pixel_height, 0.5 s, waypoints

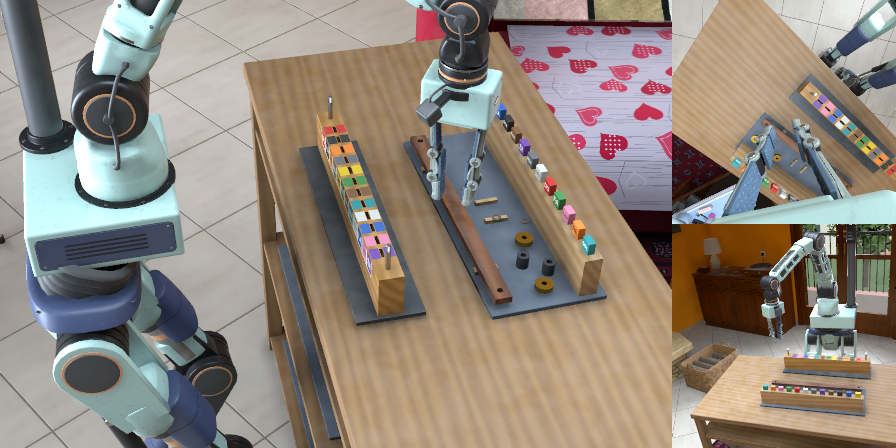R 154 926 1211, -1 100 0, -93 0 36, 30. Base. Camera 1169, -1 63 77, 100 1 0

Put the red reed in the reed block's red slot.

R526160188501453499500 B500500500
